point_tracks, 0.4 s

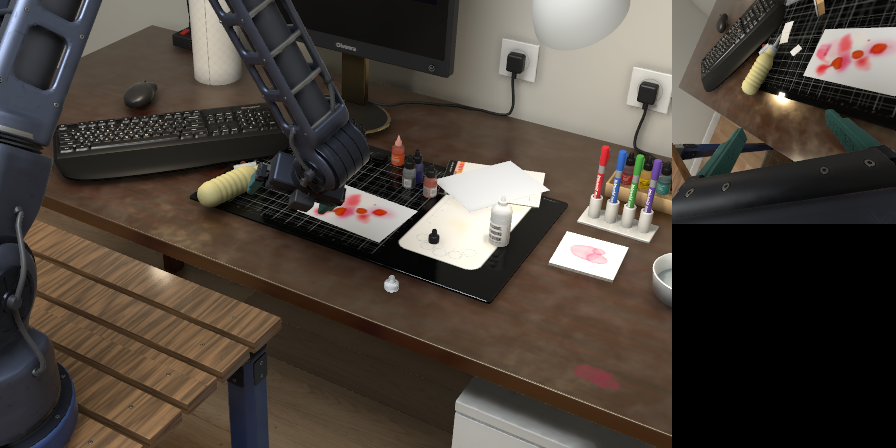R -77 -44 1532, -33 24 91, 93 26 26, 110. Camera 1658, 1 -84 -54
0: (309.9, 174.3, 1.422)
1: (249.0, 184.8, 1.515)
2: (325.1, 206.5, 1.549)

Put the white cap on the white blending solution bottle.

0: (335.4, 216.1, 1.374)
1: (298.7, 218.7, 1.498)
2: (377.5, 243.4, 1.486)
